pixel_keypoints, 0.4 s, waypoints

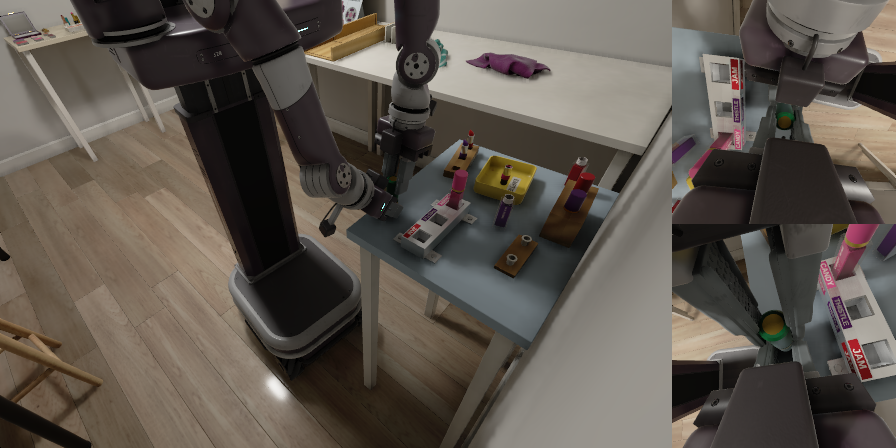R 111 -35 713, 57 17 80, 66 49 -57, 24. L 116 -80 680, -6 80 60, -67 -48 57, 24. Base. Camera 490, -7 -73 -68

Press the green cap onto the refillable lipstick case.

R523452500549469491555477510 L568363520553445508561451528 B500500500
